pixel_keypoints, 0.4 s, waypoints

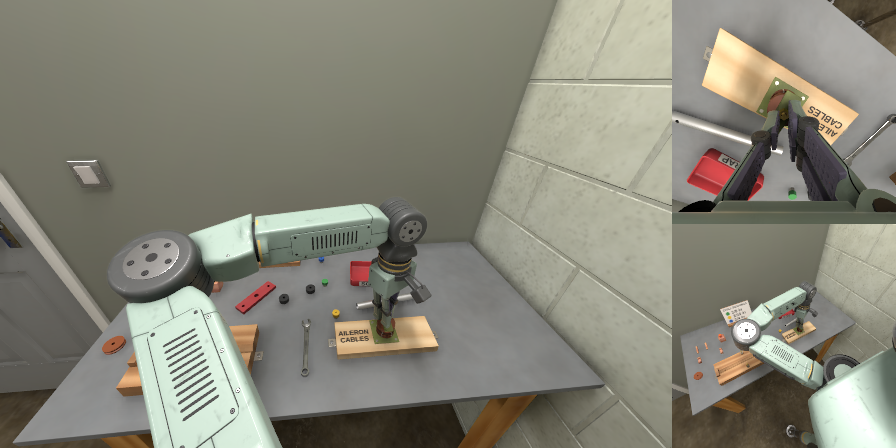R 114 206 555, 0 86 51, -82 29 -49, 10. Base. Camera 549, 0 -86 -51

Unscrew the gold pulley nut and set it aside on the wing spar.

R555576494548629497549640492 B500500500
